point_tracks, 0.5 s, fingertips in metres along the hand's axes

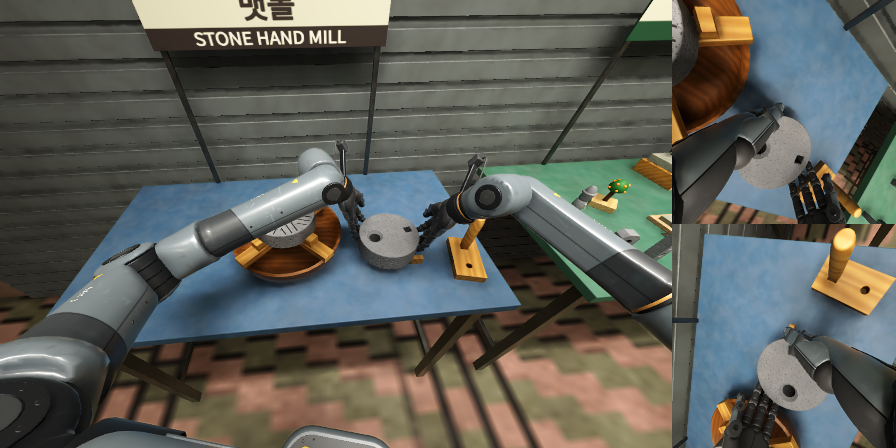R 166 -24 616, -86 -8 51, 40 53 75, 32, tips 58 103 74, 33 144 95, 6 160 92, -23 152 86. L 122 -31 630, 95 25 17, 26 -42 -87, 32, tips 58 -103 74, 33 -143 97, 6 -160 92, -23 -152 86. Base. Camera 1375, 0 -70 -71
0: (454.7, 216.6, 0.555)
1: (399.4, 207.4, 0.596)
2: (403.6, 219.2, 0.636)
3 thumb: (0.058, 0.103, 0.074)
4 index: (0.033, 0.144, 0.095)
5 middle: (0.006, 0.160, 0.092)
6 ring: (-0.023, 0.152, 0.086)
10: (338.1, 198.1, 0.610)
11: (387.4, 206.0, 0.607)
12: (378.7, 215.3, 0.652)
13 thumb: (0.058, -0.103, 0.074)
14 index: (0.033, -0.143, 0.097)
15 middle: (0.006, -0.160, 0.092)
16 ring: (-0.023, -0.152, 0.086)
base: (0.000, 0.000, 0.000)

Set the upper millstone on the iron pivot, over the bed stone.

0: (452.0, 212.5, 0.545)
1: (396.9, 202.1, 0.584)
2: (398.3, 210.1, 0.610)
4 index: (0.032, 0.137, 0.102)
5 middle: (0.006, 0.135, 0.117)
6 ring: (-0.020, 0.125, 0.113)
10: (342.6, 195.4, 0.596)
11: (393.0, 201.7, 0.590)
12: (387.9, 208.8, 0.621)
14 index: (0.033, -0.139, 0.100)
15 middle: (0.006, -0.134, 0.117)
16 ring: (-0.020, -0.125, 0.114)
